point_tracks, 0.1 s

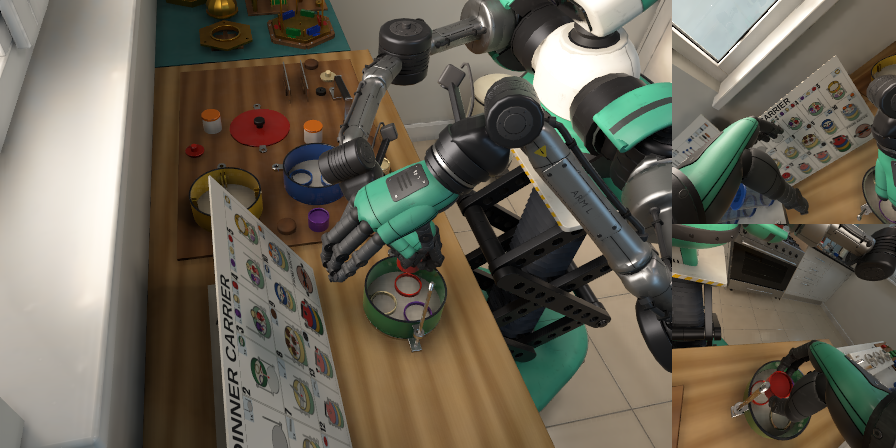R 124 50 895, 6 57 82, 87 37 -32, 35, tips 16 20 125, 24 71 125, 6 71 125, -10 43 56, -22 42 51. L 52 30 632, -2 67 74, 98 -13 15, 96, tips 15 12 123, 21 -106 124, 4 -106 125, -13 -107 122, -28 -104 102. Base. Camera 802, 2 -67 -74
0: (414.5, 210.5, 0.797)
1: (394.7, 246.8, 0.904)
2: (425.1, 259.7, 0.886)
3: (0.016, 0.020, 0.125)
4: (0.024, 0.071, 0.125)
5: (0.006, 0.071, 0.125)
6: (-0.010, 0.043, 0.056)
7: (-0.022, 0.042, 0.051)
10: (389.3, 172.7, 0.543)
11: (426.5, 241.7, 0.641)
12: (331.0, 255.1, 0.624)
13: (0.015, 0.012, 0.123)
14: (0.021, -0.106, 0.124)
15: (0.004, -0.106, 0.125)
16: (-0.013, -0.107, 0.122)
17: (-0.028, -0.104, 0.102)
base: (0.000, 0.000, 0.000)

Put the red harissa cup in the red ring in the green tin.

0: (413.7, 216.3, 0.807)
1: (398.1, 253.4, 0.911)
2: (420.0, 262.8, 0.899)
3: (0.017, 0.033, 0.123)
4: (0.023, 0.064, 0.124)
5: (0.006, 0.066, 0.123)
6: (-0.011, 0.043, 0.056)
7: (-0.021, 0.041, 0.051)
10: (390.0, 172.6, 0.543)
11: (427.0, 241.6, 0.641)
12: (331.4, 255.0, 0.624)
